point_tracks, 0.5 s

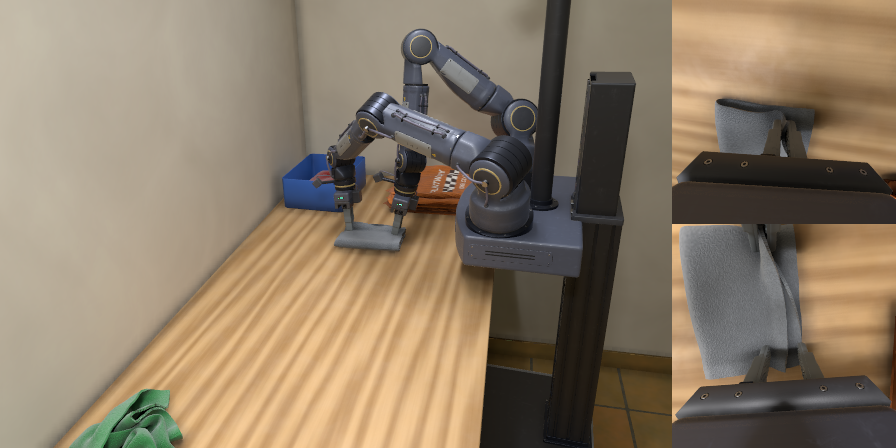R 186 10 1835, -14 86 49, 28 -45 85, 38. L 44 6 1865, 12 95 29, 28 -32 91, 8. Base. Camera 809, -5 -91 -41
0: (403.4, 191.5, 1.776)
1: (393.9, 230.6, 1.810)
2: (397.6, 222.0, 1.860)
10: (344.6, 187.6, 1.829)
11: (350.4, 223.5, 1.877)
12: (348.0, 226.4, 1.852)
base: (0.000, 0.000, 0.000)

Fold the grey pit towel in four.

0: (403.2, 192.7, 1.770)
1: (394.1, 230.6, 1.813)
2: (396.9, 223.8, 1.850)
10: (344.6, 187.7, 1.830)
11: (350.3, 223.8, 1.876)
12: (348.1, 226.4, 1.853)
